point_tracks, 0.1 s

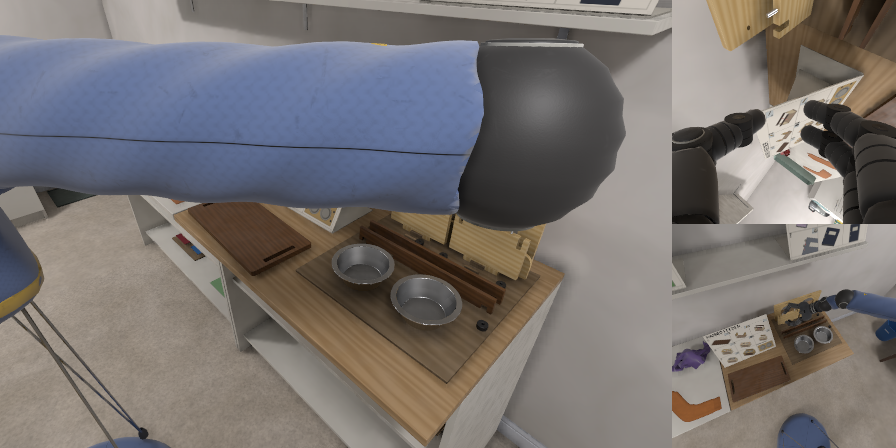R 109 -186 986, -12 14 98, -60 78 -19, 40, tips 0 -32 177, 15 30 178, -15 30 178. Base. Camera 685, 0 -83 -56
0: (389.9, 133.2, 0.868)
1: (384.2, 141.9, 0.992)
2: (370.8, 159.2, 0.980)
3: (0.000, -0.032, 0.177)
4: (0.015, 0.030, 0.178)
5: (-0.015, 0.030, 0.178)
base: (0.000, 0.000, 0.000)

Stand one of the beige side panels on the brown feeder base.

0: (396.4, 137.6, 0.869)
1: (391.8, 147.0, 0.992)
2: (377.2, 163.6, 0.981)
4: (0.015, 0.031, 0.178)
5: (-0.015, 0.031, 0.178)
